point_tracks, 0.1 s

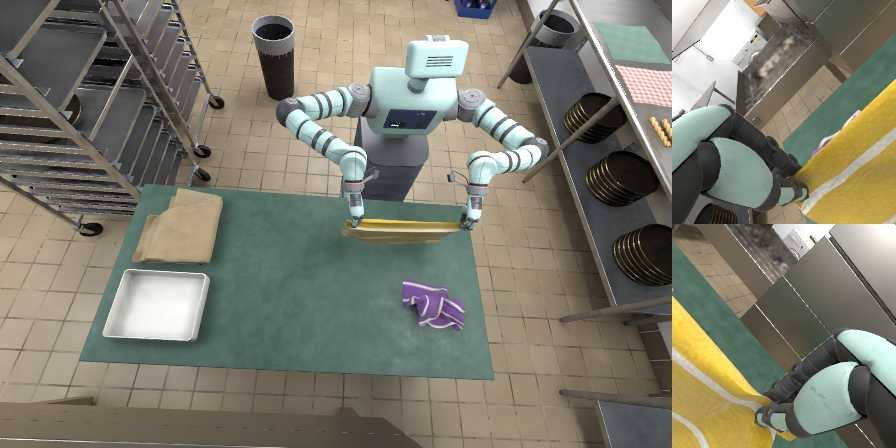R 64 -4 979, -5 58 81, 8 81 -58, 0, tips 14 29 106, 18 42 105, 3 43 106. L 423 5 1001, -7 59 81, -2 -81 59, 0, tips 12 -32 105, 18 -42 106, 5 -42 105. Base. Camera 1147, 7 -43 -90
0: (358.8, 198.0, 0.881)
1: (354.1, 219.3, 0.985)
2: (354.8, 224.4, 0.973)
3: (0.014, 0.029, 0.106)
4: (0.018, 0.042, 0.105)
5: (0.003, 0.043, 0.106)
10: (477.8, 201.2, 0.904)
11: (460.8, 222.0, 1.007)
12: (462.5, 226.9, 0.995)
13: (0.012, -0.032, 0.105)
14: (0.018, -0.042, 0.106)
15: (0.005, -0.042, 0.105)
base: (0.000, 0.000, 0.000)

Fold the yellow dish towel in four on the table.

0: (363.5, 197.9, 0.865)
1: (358.4, 220.2, 0.967)
2: (359.3, 225.2, 0.955)
3: (0.015, 0.054, 0.096)
4: (0.016, 0.027, 0.099)
5: (0.004, 0.035, 0.102)
10: (484.3, 200.1, 0.889)
11: (466.7, 222.0, 0.991)
12: (468.5, 226.8, 0.979)
13: (0.015, -0.056, 0.095)
14: (0.016, -0.028, 0.099)
15: (0.004, -0.036, 0.102)
